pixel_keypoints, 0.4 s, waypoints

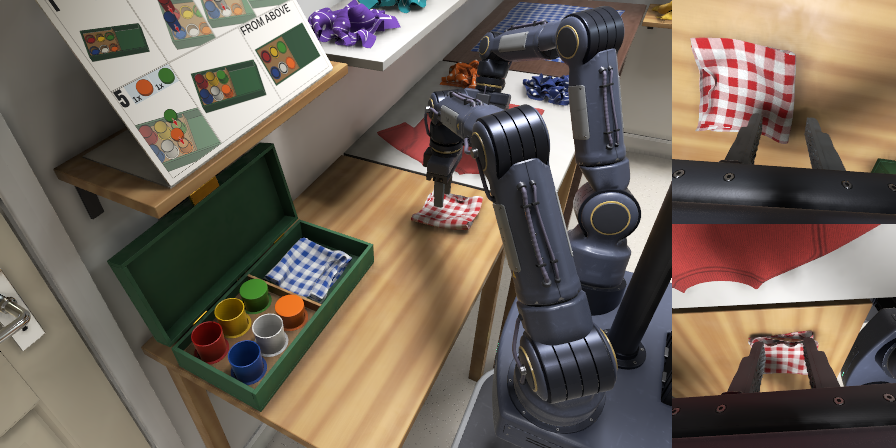R 361 -217 1291, -14 95 29, 87 26 -41, 38. L 246 -66 1165, 7 76 64, -45 60 -66, 43. Base. Camera 802, -8 -77 -64

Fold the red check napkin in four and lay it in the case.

R650301500628369500650376500 L604437545598507547607482543
